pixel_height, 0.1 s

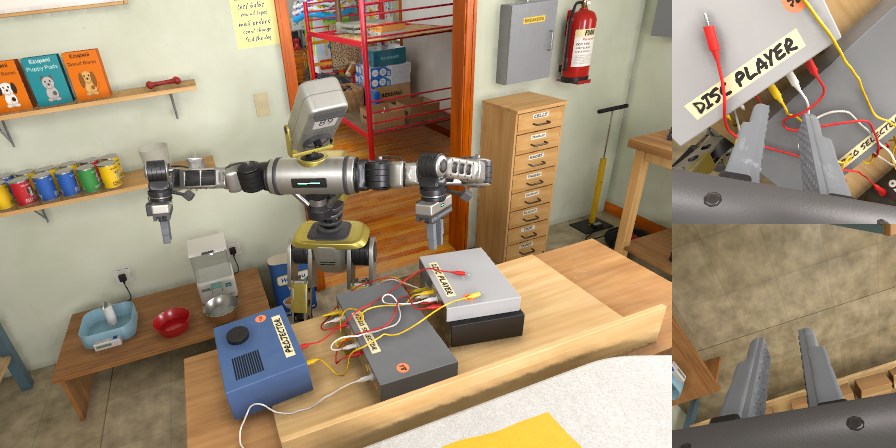R -582 625 1196, -8 99 -15, 27 -12 -96, 24. L 203 625 1032, 1 99 -17, -63 -12 -77, 24. Base. Camera 897, -5 47 88, 99 10 0

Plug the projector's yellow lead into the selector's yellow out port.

R166237272500500500500 L435242272 B500500510
